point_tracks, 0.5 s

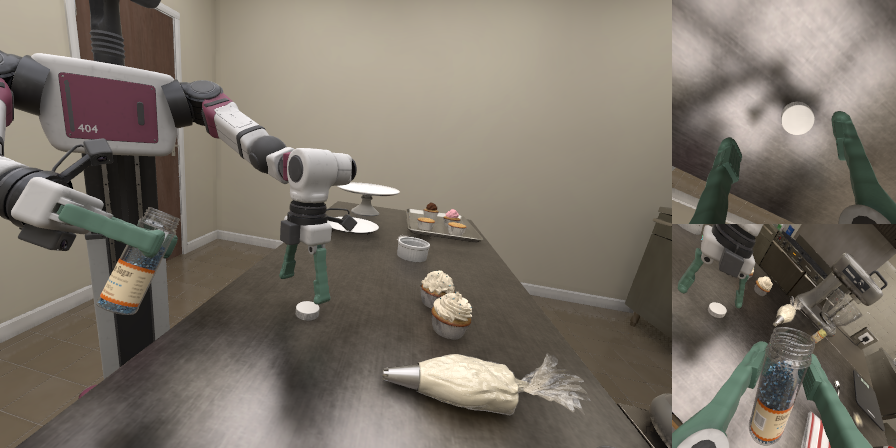R -216 22 370, 91 38 15, 21 -12 -97, 36. L -60 110 573, -8 96 26, 64 25 -73, 100. Camera 318, 10 -96 -27
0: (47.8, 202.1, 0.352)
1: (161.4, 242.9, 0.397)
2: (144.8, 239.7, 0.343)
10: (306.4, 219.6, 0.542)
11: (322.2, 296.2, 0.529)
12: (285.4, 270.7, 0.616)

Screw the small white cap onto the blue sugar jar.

0: (47.5, 201.7, 0.352)
1: (160.5, 242.4, 0.394)
2: (145.8, 239.5, 0.346)
10: (305.7, 237.3, 0.553)
11: (321.3, 312.7, 0.540)
12: (284.9, 285.4, 0.627)
